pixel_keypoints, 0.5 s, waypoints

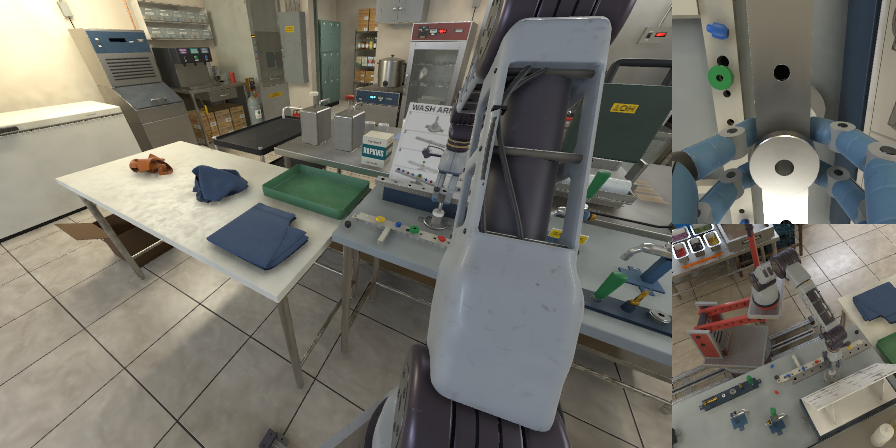R 336 -89 760, 0 80 60, 48 -53 70, 30, tips 18 -23 146, 18 23 145, -18 23 145, -18 -23 146. Base. Head -31 37. Camera 1388, 0 -80 -60

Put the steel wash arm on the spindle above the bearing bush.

R617397521606455527607447512t500524490i500466484m500467484r500533484 B500500500
